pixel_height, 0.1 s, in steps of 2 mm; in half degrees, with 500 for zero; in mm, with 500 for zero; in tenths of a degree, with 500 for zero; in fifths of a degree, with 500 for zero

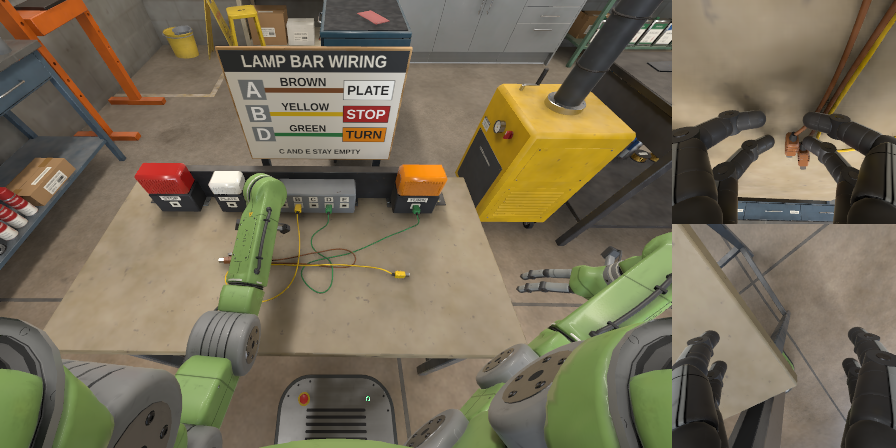R 511 594 209, -2 99 11, 84 8 -54, 126, tips 18 -74 147, 18 74 147, -18 74 147, -18 -74 147. L -258 670 386, -39 92 -5, 13 0 -99, 32, tips 18 24 130, 18 -24 130, -18 -18 147, -18 29 147. Base. Head 0 54. Camera 1502, 0 81 58, 100 0 0

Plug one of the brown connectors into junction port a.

R556299454 L246249416500500500499t500500501i500500500m500500499r500499500 B500500500 E500500
